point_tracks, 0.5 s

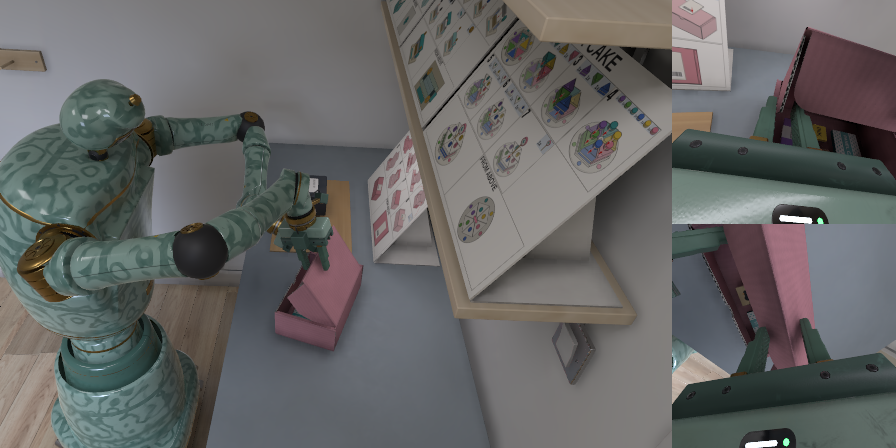R -48 94 1193, 22 81 54, 93 0 -37, 40. L -31 62 1324, 88 47 2, -29 57 -77, 20. Base. Camera 993, 6 -78 -62
0: (301.9, 221.5, 1.128)
1: (303.2, 262.6, 1.204)
2: (326.5, 263.4, 1.182)
10: (282.4, 224.8, 1.321)
11: (320.7, 251.3, 1.308)
12: (325.3, 242.1, 1.339)
base: (0.000, 0.000, 0.000)

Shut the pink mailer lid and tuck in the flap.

0: (302.3, 222.4, 1.129)
1: (303.6, 263.5, 1.205)
2: (326.7, 264.3, 1.183)
10: (278.0, 222.3, 1.321)
11: (315.7, 249.7, 1.305)
12: (321.4, 238.7, 1.342)
